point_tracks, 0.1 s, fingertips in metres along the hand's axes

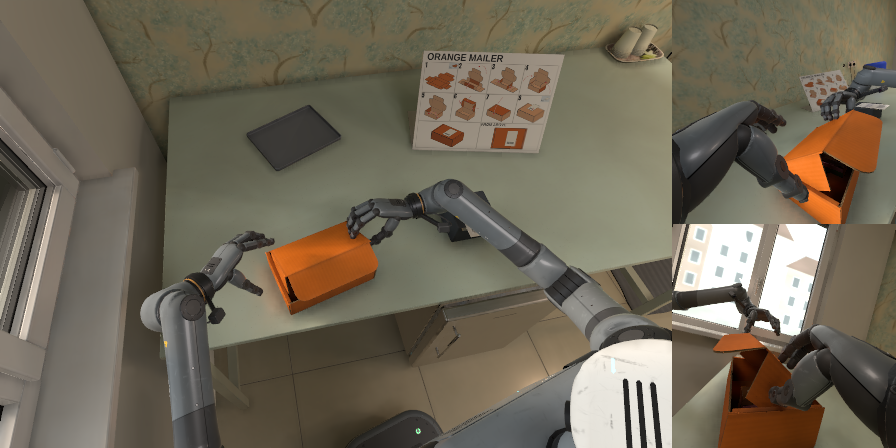R 65 32 954, -64 71 30, -74 -46 -49, 39, tips 17 19 123, 26 75 125, 6 75 125, -15 75 121. L -164 92 851, 57 20 79, -13 98 -16, 96, tips 17 9 123, 29 -103 125, 6 -103 125, -18 -103 121. Base. Camera 1938, 2 -55 -84
0: (394.7, 200.8, 0.918)
1: (369.8, 241.3, 0.968)
2: (352.8, 230.6, 0.939)
3 thumb: (0.017, 0.019, 0.123)
4 index: (0.026, 0.075, 0.125)
5 middle: (0.006, 0.075, 0.125)
6 ring: (-0.015, 0.075, 0.121)
10: (215.8, 257.7, 0.756)
11: (256.2, 291.2, 0.842)
12: (264.5, 239.0, 0.860)
13 thumb: (0.017, 0.009, 0.123)
14 index: (0.029, -0.103, 0.125)
15 middle: (0.006, -0.103, 0.125)
16 ring: (-0.018, -0.103, 0.121)
base: (0.000, 0.000, 0.000)

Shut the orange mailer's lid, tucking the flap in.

0: (394.7, 200.9, 0.918)
1: (369.7, 241.3, 0.968)
2: (352.9, 230.7, 0.940)
3 thumb: (0.016, 0.020, 0.123)
4 index: (0.026, 0.072, 0.124)
10: (229.2, 246.5, 0.747)
11: (265.5, 285.4, 0.830)
12: (272.1, 233.5, 0.862)
14 index: (0.028, -0.103, 0.125)
16 ring: (-0.017, -0.103, 0.121)
